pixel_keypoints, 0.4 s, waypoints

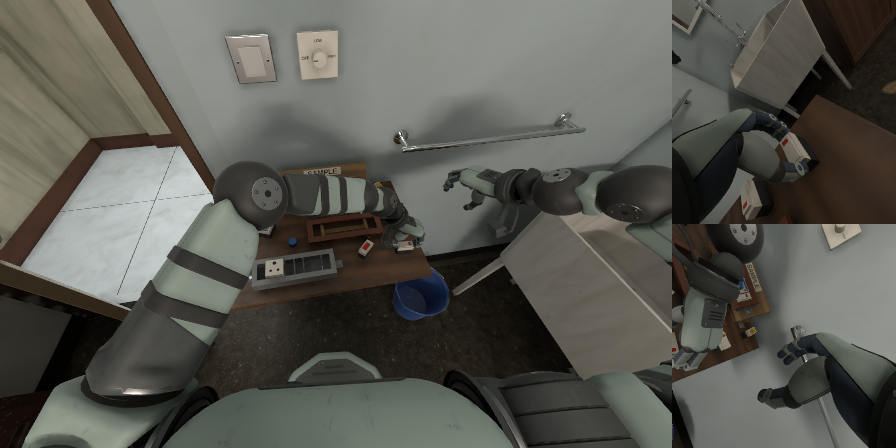R 289 -66 529, 7 30 95, -52 -80 29, 49, tips 13 9 105, 20 69 105, 5 70 105, -9 33 55. L 199 58 640, 1 59 81, -100 7 -4, 40, tips 13 -13 105, 20 -65 105, 5 -65 105, -9 -34 52. Base. Head -3 54. Camera 1431, 0 -59 -81

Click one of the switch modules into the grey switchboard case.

R649417500631476498610439502t500500500i500501499m500500500r500500500 L581487483561527487576525486t501479496i499511499m499512497r500500498
